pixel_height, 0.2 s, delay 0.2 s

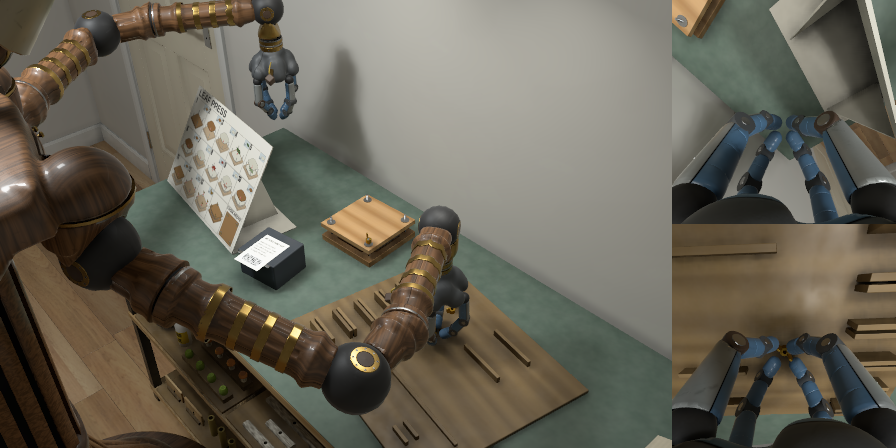R 153 1163 1148, -1 100 0, 30 0 95, 29, tips 0 -24 179, 19 0 176, 0 25 179, -20 0 177. L -203 954 1782, 0 100 0, -70 0 -71, 16, tips 0 18 179, 18 0 179, 0 -18 178, -18 0 179. Base. Camera 1193, -3 60 80, 100 5 0

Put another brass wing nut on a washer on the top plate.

R431318055500500500485t500504498i500500500m500495497r500500500 L277110239500500500501t500500500i500500500m500500500r500500500 B500500500
